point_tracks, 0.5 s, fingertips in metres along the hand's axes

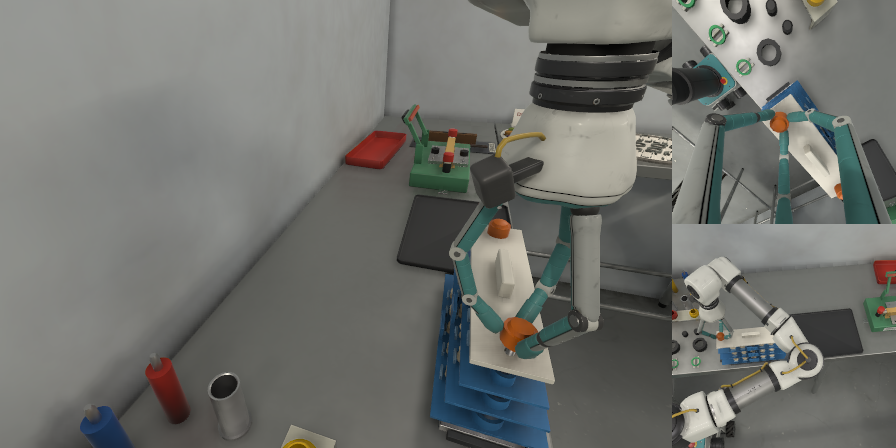R 165 97 320, 4 86 50, -6 -50 86, 23, tips 0 -22 199, 11 6 197, -17 10 199. Base. Camera 414, -2 -86 -52
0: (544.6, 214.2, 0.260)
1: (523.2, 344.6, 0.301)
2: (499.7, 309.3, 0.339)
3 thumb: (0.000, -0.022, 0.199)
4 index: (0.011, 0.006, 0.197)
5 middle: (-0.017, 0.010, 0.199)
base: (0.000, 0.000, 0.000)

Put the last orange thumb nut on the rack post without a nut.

0: (540.4, 227.1, 0.266)
1: (515.4, 346.4, 0.314)
2: (500.6, 323.2, 0.339)
3 thumb: (-0.001, -0.010, 0.195)
4 index: (0.010, 0.003, 0.196)
5 middle: (-0.005, -0.005, 0.193)
